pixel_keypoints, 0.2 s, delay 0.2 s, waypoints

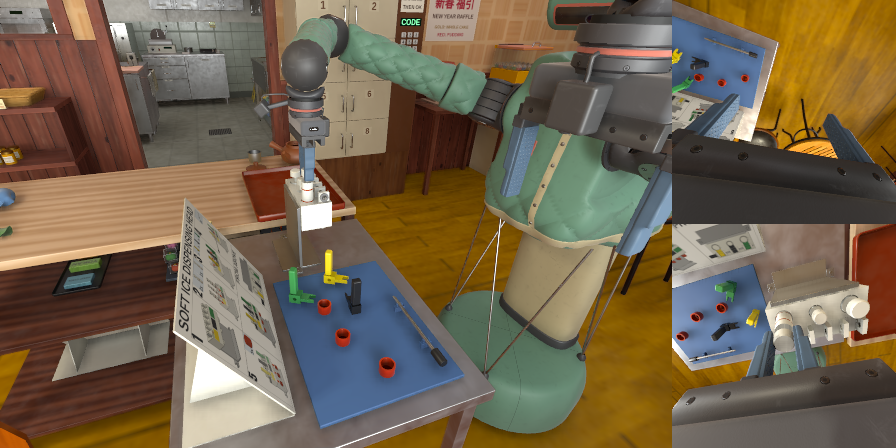R -62 -111 748, -2 86 50, -33 -48 81, 24. L 216 -15 331, -1 86 50, 42 46 -78, 110. Base. Camera 519, 1 -87 -50

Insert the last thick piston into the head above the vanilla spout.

R469377538472458550470453523 L777272501800527500669438500 B500500501
